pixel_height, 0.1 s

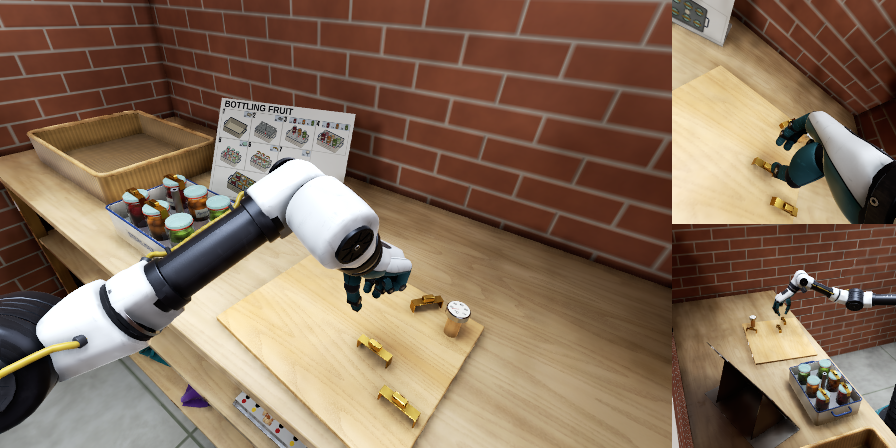R 61 379 361, 0 100 0, 65 0 76, 26, tips 15 26 124, 24 67 126, 7 67 125, -10 40 66, -21 39 60. Base. Camera 525, 2 56 83, 100 -4 0

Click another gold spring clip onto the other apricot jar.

R365295146500500500499t500500500m500500500r500499499l500500500 B491473499
